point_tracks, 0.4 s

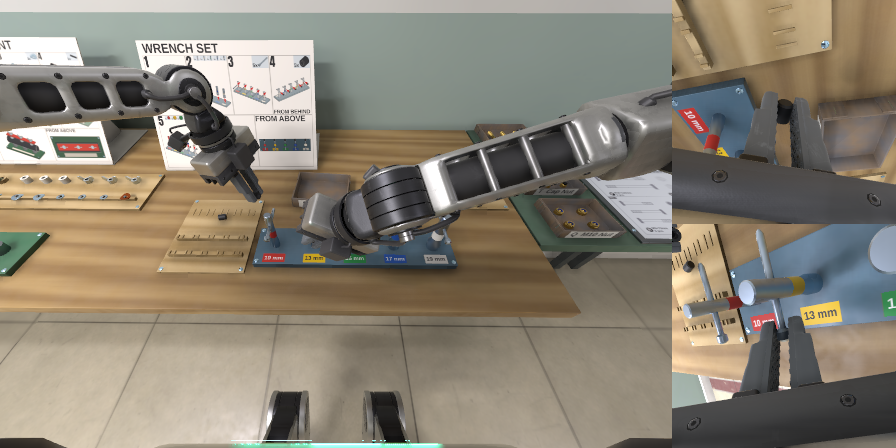R -41 28 427, -50 25 83, 85 35 40, 9. L -173 -65 510, 23 62 75, 41 -76 51, 12. Base. Head 0 50. Camera 426, 0 -64 -77
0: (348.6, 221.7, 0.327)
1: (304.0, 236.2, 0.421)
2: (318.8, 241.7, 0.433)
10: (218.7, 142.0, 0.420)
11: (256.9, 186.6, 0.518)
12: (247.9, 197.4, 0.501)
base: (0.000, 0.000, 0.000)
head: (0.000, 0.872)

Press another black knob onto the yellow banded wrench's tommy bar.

0: (348.5, 221.8, 0.327)
1: (306.2, 237.1, 0.423)
2: (316.5, 240.9, 0.431)
10: (242.9, 146.8, 0.412)
11: (288.7, 190.2, 0.495)
12: (280.7, 196.2, 0.495)
